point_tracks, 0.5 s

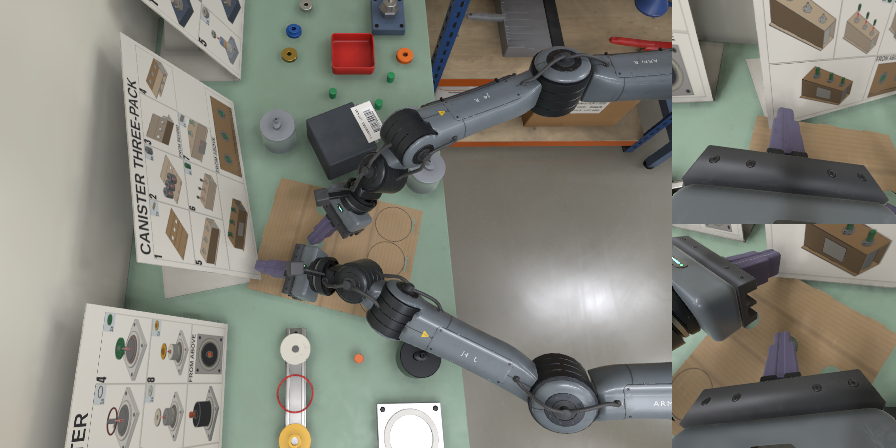R -39 27 959, -58 56 59, -52 -82 26, 0. L -140 84 927, -87 -7 50, 25 -91 32, 0. Base. Camera 954, 3 -32 -95
0: (351.4, 201.4, 0.887)
1: (318.1, 240.5, 0.956)
2: (313.0, 232.3, 0.961)
10: (315.3, 273.5, 0.867)
11: (264.6, 261.3, 0.930)
12: (261.5, 271.1, 0.924)
base: (0.000, 0.000, 0.000)

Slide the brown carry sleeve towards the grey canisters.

0: (351.7, 204.9, 0.908)
1: (319.0, 242.9, 0.977)
2: (314.1, 234.9, 0.982)
10: (310.9, 271.5, 0.872)
11: (260.7, 259.5, 0.934)
12: (257.6, 269.2, 0.928)
